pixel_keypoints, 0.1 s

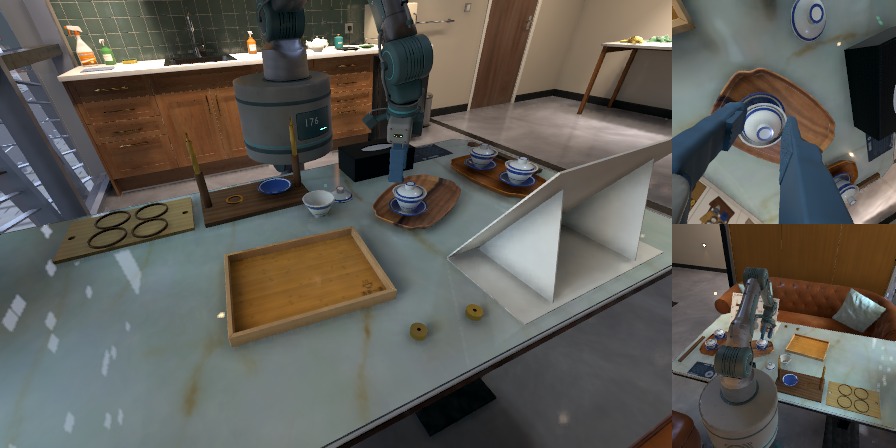R 157 -147 764, 10 64 76, 26 -76 60, 45. Base. Camera 1187, -3 -83 -56

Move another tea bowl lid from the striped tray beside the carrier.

R579343502573423493575399498 B500500500
